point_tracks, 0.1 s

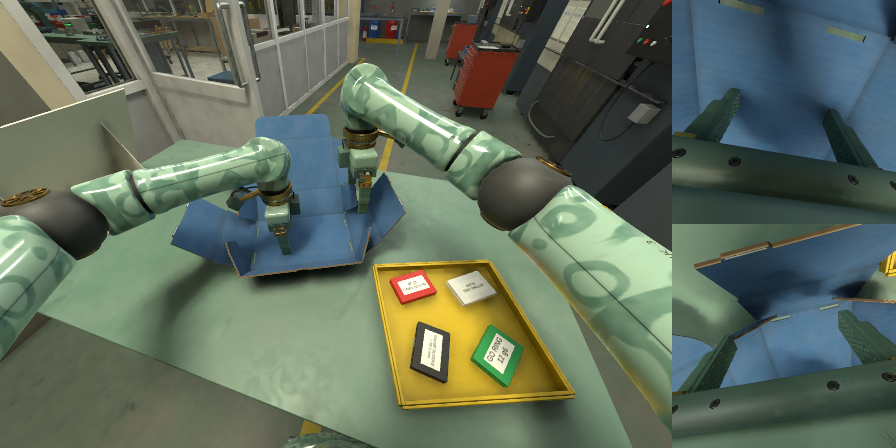R 50 -75 537, 1 73 68, 15 67 -73, 110. L -125 26 565, 1 69 72, -14 -71 69, 90. Base. Head 0 46. Camera 440, 0 -69 -72
0: (359.0, 142.8, 0.455)
1: (350.6, 177.6, 0.584)
2: (362.4, 208.7, 0.489)
10: (276.2, 196.4, 0.479)
11: (285.8, 218.3, 0.603)
12: (285.3, 250.9, 0.527)
base: (0.000, 0.000, 0.000)
head: (-0.001, 0.803)

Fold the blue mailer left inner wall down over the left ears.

0: (358.4, 144.5, 0.459)
1: (350.2, 179.3, 0.587)
2: (362.0, 209.8, 0.492)
10: (276.7, 198.6, 0.483)
11: (286.2, 220.1, 0.607)
12: (285.7, 252.6, 0.531)
head: (0.001, 0.803)
